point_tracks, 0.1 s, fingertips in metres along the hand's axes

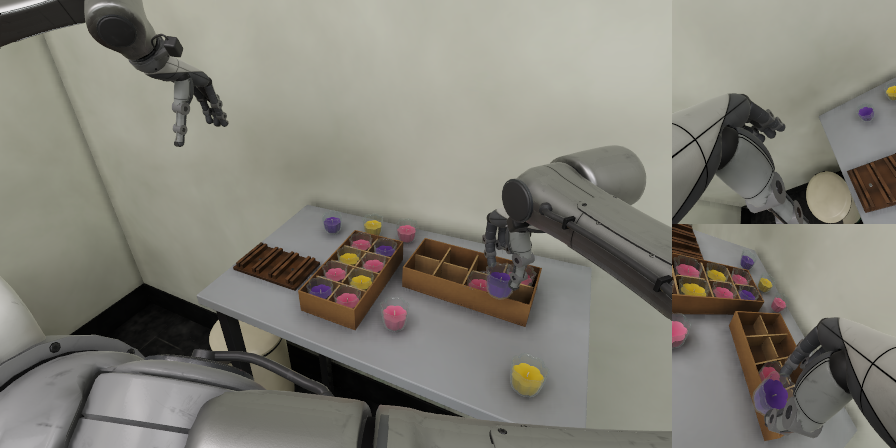R 273 74 654, 5 85 52, -19 -50 84, 29, tips 13 18 134, 17 78 136, 7 48 68, -11 46 61. L -259 -183 768, 6 85 52, -33 51 -80, 104, tips 9 10 133, 25 -112 135, 6 -113 135, -11 -113 131. Base. Camera 1339, -6 -85 -52
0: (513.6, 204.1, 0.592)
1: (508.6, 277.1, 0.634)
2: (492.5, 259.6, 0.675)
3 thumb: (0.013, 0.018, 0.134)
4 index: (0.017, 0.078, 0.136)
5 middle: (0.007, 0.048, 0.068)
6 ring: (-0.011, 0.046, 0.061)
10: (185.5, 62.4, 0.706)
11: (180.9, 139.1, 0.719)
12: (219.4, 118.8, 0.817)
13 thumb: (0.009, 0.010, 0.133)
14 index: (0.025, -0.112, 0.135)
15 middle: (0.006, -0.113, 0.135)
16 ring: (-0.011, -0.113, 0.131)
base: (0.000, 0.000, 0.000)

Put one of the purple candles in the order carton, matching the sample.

0: (528.5, 199.3, 0.613)
1: (520.6, 267.4, 0.661)
2: (509.4, 256.0, 0.689)
3 thumb: (0.014, 0.034, 0.132)
4 index: (0.018, 0.062, 0.132)
6 ring: (-0.011, 0.046, 0.060)
10: (185.1, 62.3, 0.705)
11: (180.6, 139.1, 0.718)
12: (219.1, 118.7, 0.817)
